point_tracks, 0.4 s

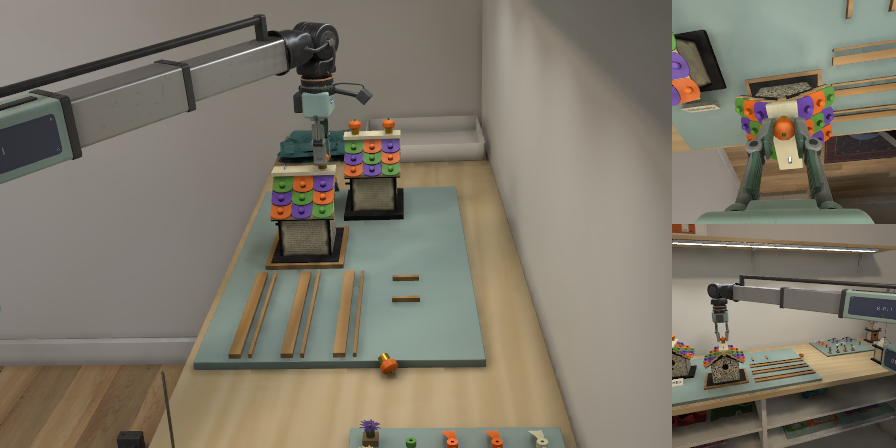R -28 -138 1772, 6 93 36, -16 37 -92, 26. Base. Camera 730, -5 -93 -36
0: (317.1, 95.3, 1.728)
1: (323.0, 150.9, 1.793)
2: (318.9, 157.7, 1.750)
base: (0.000, 0.000, 0.000)

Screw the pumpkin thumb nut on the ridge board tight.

0: (317.3, 95.8, 1.729)
1: (331.2, 153.1, 1.779)
2: (310.7, 156.3, 1.766)
